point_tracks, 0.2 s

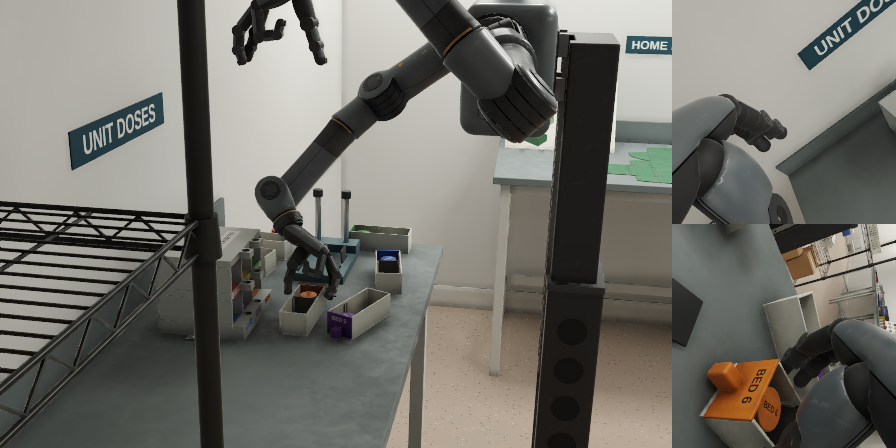R -57 139 1875, -13 97 -20, 97 9 -23, 72, tips 17 3 124, 28 91 125, 6 91 124, -13 40 66. L -82 -256 1356, 0 95 31, 98 7 -20, 96, tips 17 13 122, 29 -106 123, 6 -107 125, -13 -40 67. Base. Camera 771, 0 -95 -31
0: (315.7, 233.5, 1.899)
1: (287.0, 286.8, 1.885)
2: (328.9, 291.3, 1.864)
3: (0.017, 0.003, 0.124)
4: (0.028, 0.091, 0.125)
5: (0.006, 0.091, 0.124)
6: (-0.013, 0.040, 0.066)
10: (279.6, -27.4, 1.318)
11: (318.2, 55.7, 1.344)
12: (244.4, 53.4, 1.367)
13: (0.017, 0.013, 0.122)
14: (0.029, -0.106, 0.123)
15: (0.006, -0.107, 0.125)
16: (-0.013, -0.040, 0.067)
base: (0.000, 0.000, 0.000)

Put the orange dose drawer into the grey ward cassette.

0: (315.8, 238.0, 1.902)
1: (287.0, 291.2, 1.889)
2: (328.8, 295.8, 1.867)
4: (0.027, 0.091, 0.125)
6: (-0.013, 0.041, 0.066)
10: (279.7, -27.5, 1.318)
11: (318.2, 55.7, 1.344)
12: (244.5, 53.3, 1.367)
